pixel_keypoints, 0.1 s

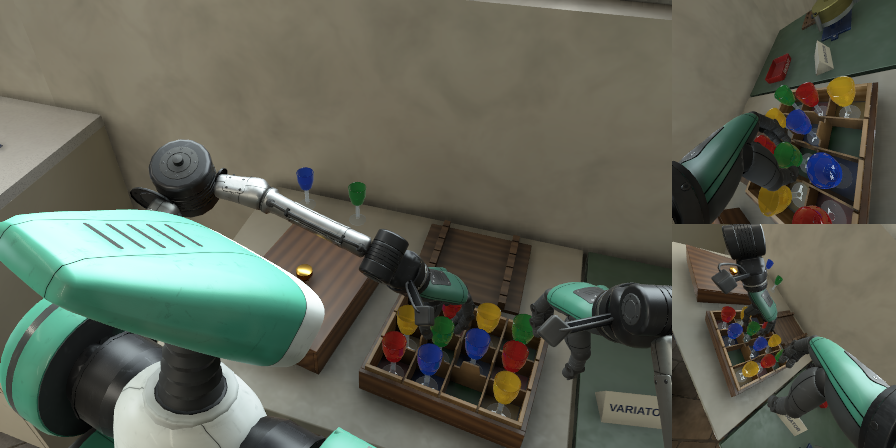R 291 164 758, 4 75 66, -19 -65 74, 53, tips 15 13 124, 24 80 125, 7 81 125, -10 41 66, -21 39 59. L 180 175 967, 4 74 67, -95 24 -21, 35, tips 15 -21 125, 24 -70 125, 7 -72 125, -10 -43 56, -22 -42 51. Base. Camera 880, -4 -75 -66

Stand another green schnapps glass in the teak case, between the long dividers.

R740592500730716502706653498t500500500i500500500m500500500l500500500 L612575491587655491623638494t500508500i500491500m500492500r500502503l500502502 B500500500
